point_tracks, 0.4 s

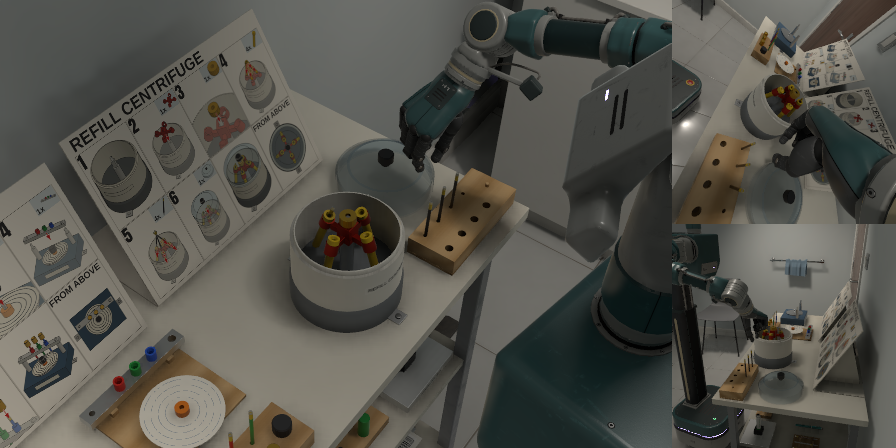R 142 -98 1433, -6 63 77, -78 45 -43, 8, tips 15 30 125, 15 63 126, 7 44 74, -10 40 66, -21 39 60. Base. Camera 1169, 1 -68 -74
0: (439.2, 101.9, 1.340)
1: (434.2, 155.2, 1.439)
2: (420.6, 163.0, 1.426)
3: (0.015, 0.030, 0.125)
4: (0.015, 0.063, 0.126)
5: (0.007, 0.044, 0.074)
6: (-0.010, 0.040, 0.066)
7: (-0.021, 0.039, 0.060)
base: (0.000, 0.000, 0.000)

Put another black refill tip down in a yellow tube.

0: (463.3, 103.9, 1.402)
1: (461.5, 158.3, 1.496)
2: (447.7, 165.0, 1.485)
3: (0.015, 0.031, 0.125)
6: (-0.010, 0.040, 0.065)
7: (-0.021, 0.039, 0.059)
